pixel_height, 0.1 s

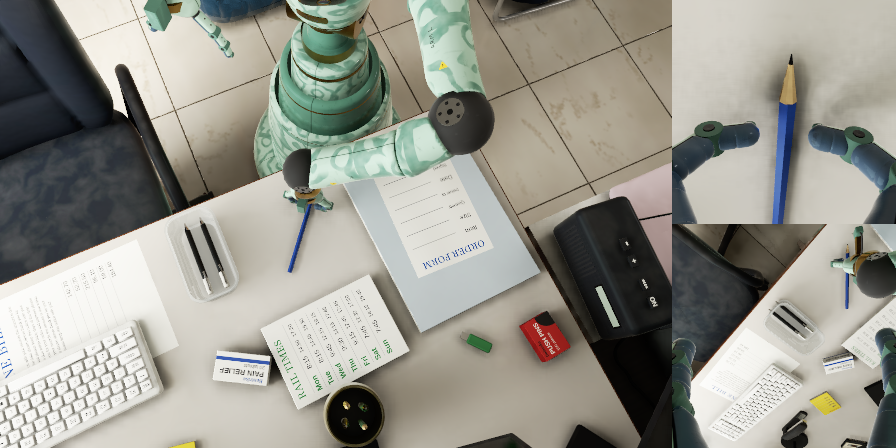R -171 576 399, 0 100 0, 93 0 -36, 83, tips 0 -50 96, 0 49 97. L -45 973 319, 0 100 0, 96 0 -26, 21, tips 0 16 85, 0 -16 84. Camera 979, 0 96 28, 100 0 0

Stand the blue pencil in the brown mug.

R189037403 L308206000500500500500t500500500i500500499
